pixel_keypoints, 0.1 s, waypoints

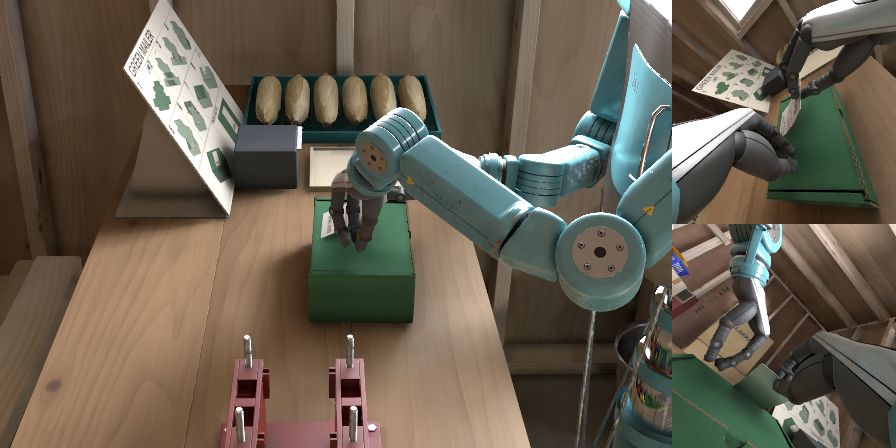R 73 -48 1395, -85 45 29, -53 -76 -39, 0, tips 15 44 122, 21 54 124, 5 55 124. L 28 21 1332, -2 86 51, 47 45 -75, 5, tips 15 -37 124, 21 -57 126, 5 -58 126. Base. Camera 772, 0 -88 -48

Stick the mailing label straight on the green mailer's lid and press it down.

R626406508557472505550458505t501510496i499492497m500496498 L522405502524527501514511503t500500500i500500500m500500500 B500500500
